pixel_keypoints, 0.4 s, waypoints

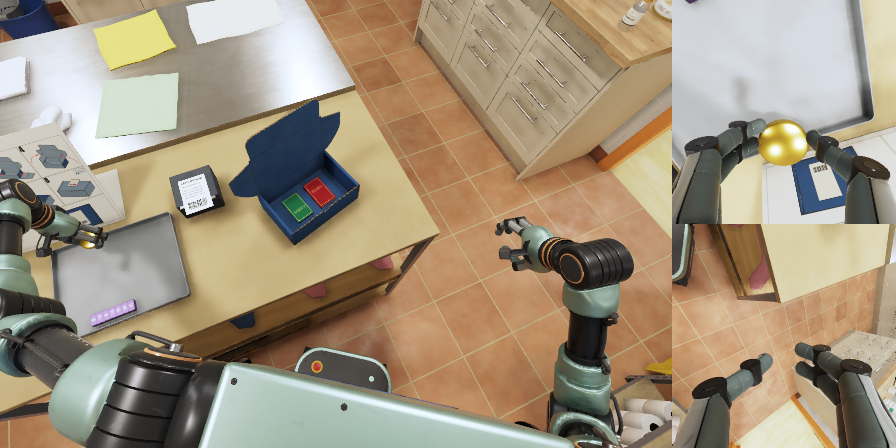R 382 37 733, -5 -10 99, -14 -98 -11, 24, tips 0 -21 145, 12 20 147, -12 20 146. L -663 46 872, -1 40 92, -100 0 -1, 46, tips 0 33 145, 12 -27 146, -12 -35 147. Base. Camera 1780, 2 -41 -91

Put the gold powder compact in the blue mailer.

R704538500669540500667507500t500500500i500500500m500500500 L226481471251520467271518465t500489498i500503500m500514498 B500500500
